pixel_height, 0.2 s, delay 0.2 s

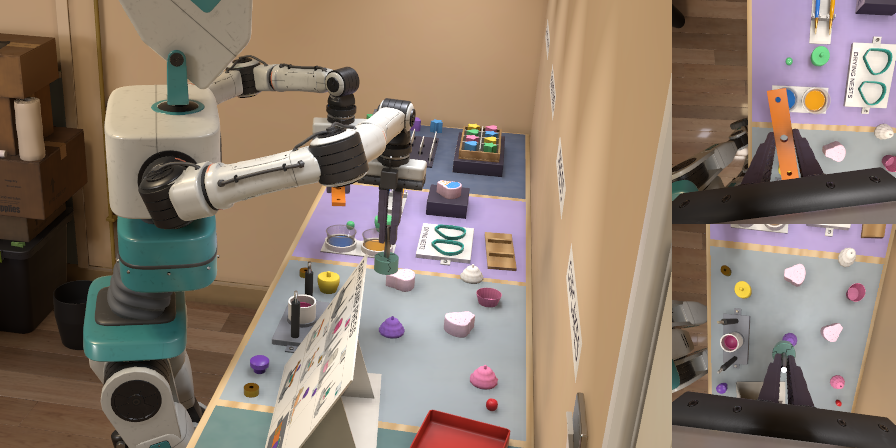R 135 826 1755, 0 100 0, 97 0 -23, 11. L 36 862 2099, 0 100 0, 100 0 1, 32. Base. Camera 1049, 1 42 91, 100 -4 0

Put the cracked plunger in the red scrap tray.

R395249217500499500489 L337186188500500500469 B500500500
